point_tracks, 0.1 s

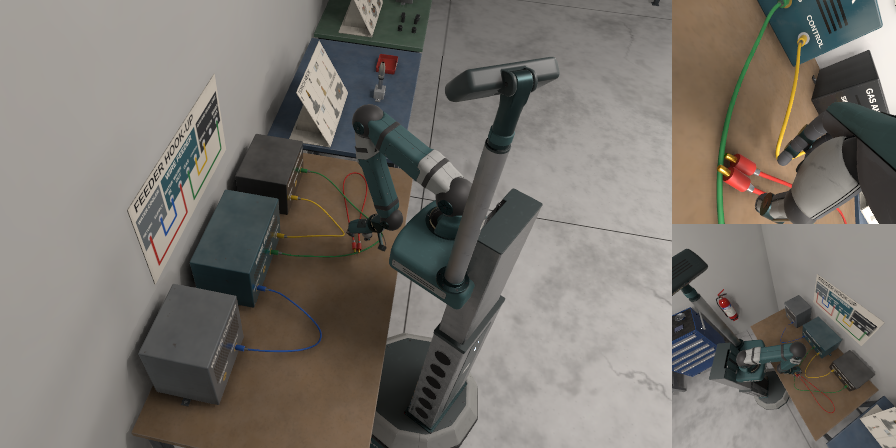R 86 47 1999, 7 38 92, -95 -25 17, 22, tips 14 21 124, 15 72 125, 7 44 74. Base. Camera 2438, 4 -66 -75
0: (357.3, 223.5, 1.888)
1: (363.8, 237.2, 1.996)
2: (352.9, 234.2, 2.003)
3: (0.014, 0.021, 0.124)
4: (0.015, 0.072, 0.125)
5: (0.007, 0.044, 0.074)
base: (0.000, 0.000, 0.000)

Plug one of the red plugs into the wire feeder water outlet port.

0: (355.9, 222.8, 1.894)
1: (362.5, 236.5, 2.002)
2: (351.7, 233.6, 2.009)
3: (0.015, 0.020, 0.124)
